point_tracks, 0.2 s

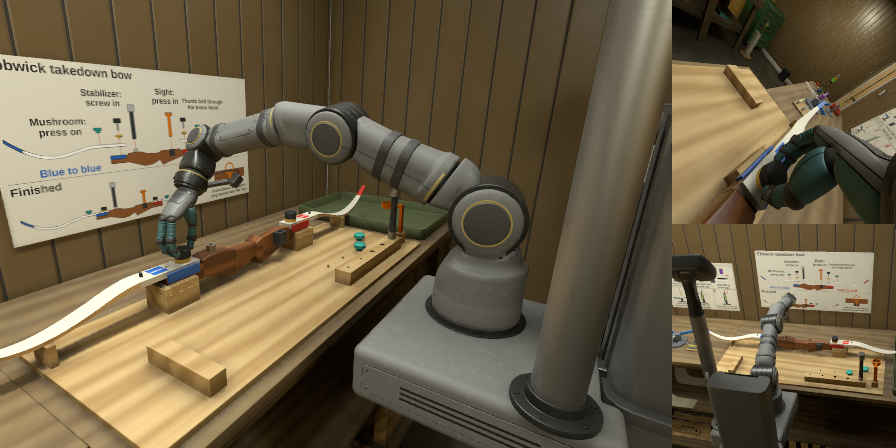R -299 47 739, -3 95 30, -39 26 -88, 29, tips 13 16 105, 20 57 105, 6 56 106. Base. Camera 388, 3 -96 -29
0: (174.2, 186.2, 0.704)
1: (189.0, 243.5, 0.760)
2: (170.2, 251.5, 0.718)
3: (0.013, 0.016, 0.105)
4: (0.020, 0.057, 0.105)
5: (0.006, 0.056, 0.106)
base: (0.000, 0.000, 0.000)

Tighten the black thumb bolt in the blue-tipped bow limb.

0: (175.0, 186.9, 0.705)
1: (187.1, 245.3, 0.755)
2: (174.7, 250.7, 0.726)
3: (0.014, 0.028, 0.103)
4: (0.019, 0.054, 0.104)
5: (0.006, 0.051, 0.104)
